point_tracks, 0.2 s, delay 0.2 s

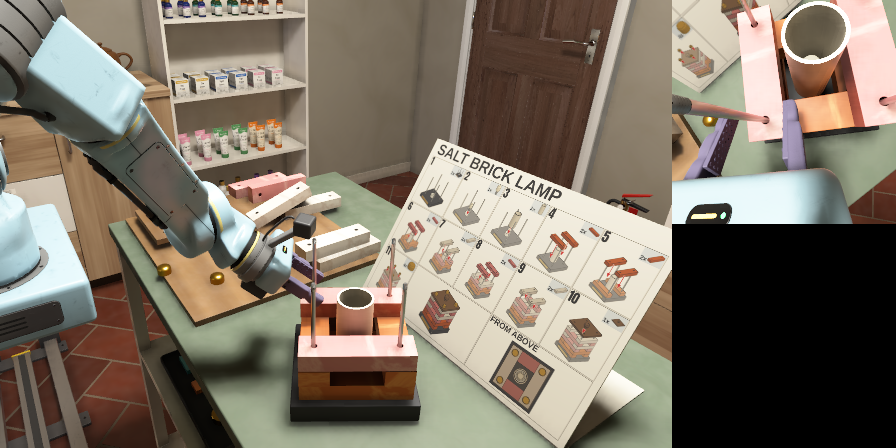R -31 101 728, 77 56 31, 3 46 -89, 49. Base. Camera 544, 2 -89 -46
0: (242.5, 248.9, 0.691)
1: (313.1, 281.2, 0.758)
2: (312.6, 309.7, 0.697)
base: (0.000, 0.000, 0.000)

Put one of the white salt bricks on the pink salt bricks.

0: (224.0, 192.2, 0.653)
1: (299.8, 227.9, 0.725)
2: (301.2, 253.2, 0.665)
